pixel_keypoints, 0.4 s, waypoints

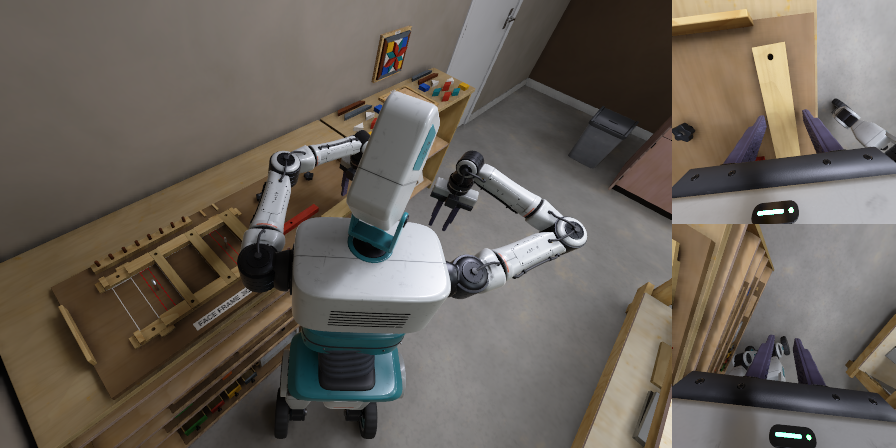R 345 -1 1141, -11 64 76, 90 38 -19, 35. L 61 -100 1297, -11 64 76, 73 57 -37, 69. Base. Camera 984, 11 -64 -76

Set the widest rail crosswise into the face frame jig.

R614461500593494500608503500 L518425504522469504504450503 B500500500
